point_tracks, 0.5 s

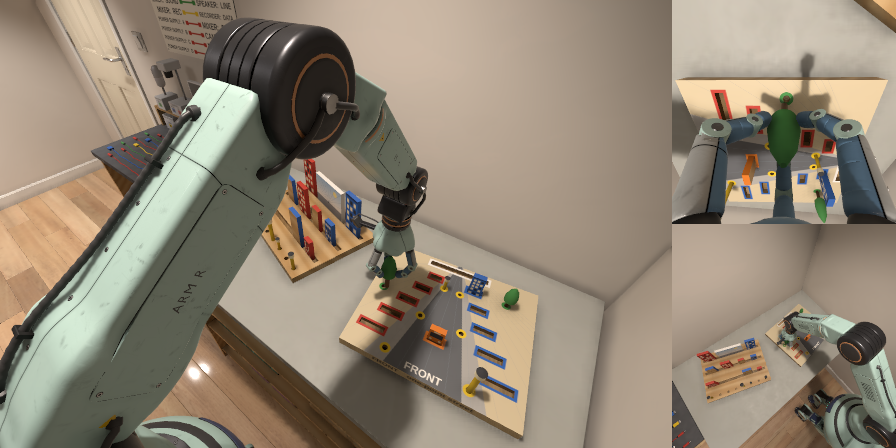R 128 108 736, 2 75 66, 87 -34 36, 32, tips 0 -24 146, 21 12 146, -21 12 145. Base. Camera 683, -3 -74 -67
0: (393.3, 231.7, 0.656)
1: (379.2, 272.1, 0.727)
2: (396.7, 263.6, 0.745)
3: (0.000, -0.024, 0.146)
4: (0.021, 0.012, 0.146)
5: (-0.021, 0.012, 0.145)
base: (0.000, 0.000, 0.000)

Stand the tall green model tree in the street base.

0: (391.1, 232.3, 0.665)
1: (379.6, 270.7, 0.739)
2: (391.9, 264.8, 0.752)
3: (0.000, -0.015, 0.142)
4: (0.006, 0.006, 0.140)
5: (-0.007, 0.004, 0.139)
